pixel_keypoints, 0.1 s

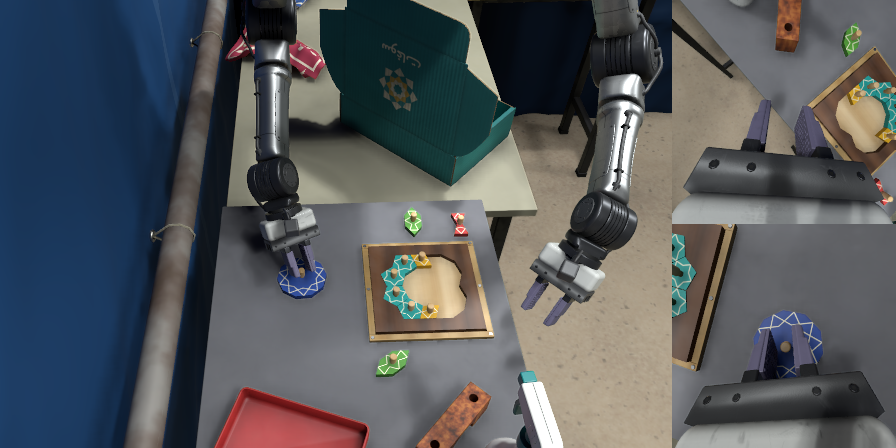R -65 81 1208, 29 94 18, -89 34 -30, 22. L 335 140 1045, -47 84 28, -69 -54 48, 32. Base. Camera 997, 0 -66 -75

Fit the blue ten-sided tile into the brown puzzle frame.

R446479501476562502456573502 L745536500 B500500500
